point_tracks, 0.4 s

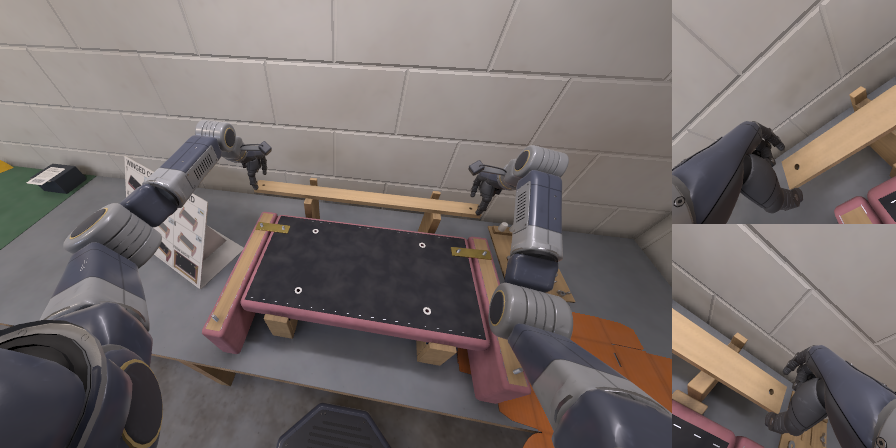R 412 -65 736, 0 67 74, 16 -73 66, 41, tips 15 8 125, 15 85 126, 7 43 74, -10 40 66, -21 39 59. L -245 -148 810, 0 67 75, -17 74 -66, 41, tips 15 -8 124, 15 -85 125, 6 -43 74, -10 -40 66, -22 -39 60. Base. Camera 740, 0 -67 -75
0: (494.9, 166.5, 0.646)
1: (477.6, 207.9, 0.716)
2: (473.2, 193.9, 0.756)
3: (0.015, 0.008, 0.125)
4: (0.015, 0.085, 0.126)
5: (0.007, 0.043, 0.074)
6: (-0.010, 0.040, 0.066)
7: (-0.021, 0.039, 0.059)
10: (249.9, 143.7, 0.720)
11: (255.7, 183.2, 0.790)
12: (262.5, 171.6, 0.830)
13: (0.015, -0.008, 0.124)
14: (0.015, -0.085, 0.125)
15: (0.006, -0.043, 0.074)
16: (-0.010, -0.040, 0.066)
17: (-0.022, -0.039, 0.060)
base: (0.000, 0.000, 0.000)

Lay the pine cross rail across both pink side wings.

0: (494.4, 166.7, 0.648)
1: (477.2, 208.0, 0.718)
2: (472.9, 193.9, 0.758)
5: (0.007, 0.043, 0.075)
7: (-0.021, 0.039, 0.060)
10: (250.1, 143.8, 0.721)
11: (255.8, 183.2, 0.790)
12: (262.7, 171.6, 0.831)
